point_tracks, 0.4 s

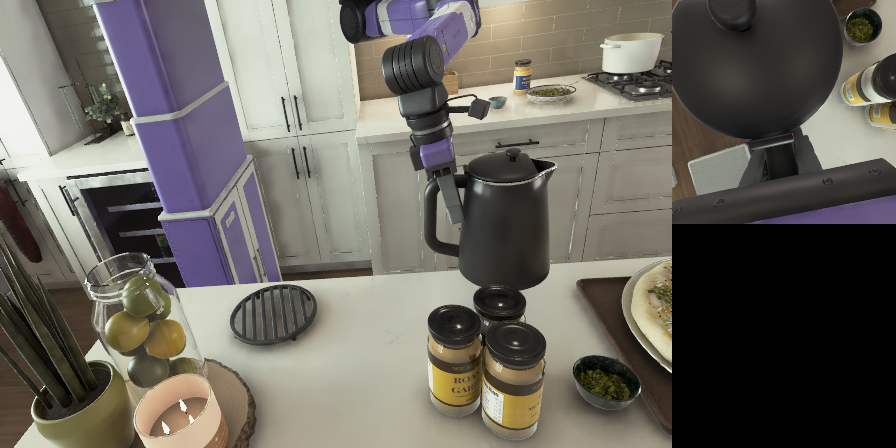R 212 -22 755, 37 83 42, -18 50 -85, 24. Camera 571, -14 -87 -48
0: (437.0, 149.2, 0.705)
1: (454.4, 204.8, 0.774)
2: (455.8, 216.6, 0.737)

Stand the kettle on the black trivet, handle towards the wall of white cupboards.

0: (403.5, 148.8, 0.723)
1: (426.0, 207.2, 0.775)
2: (423.6, 212.5, 0.759)
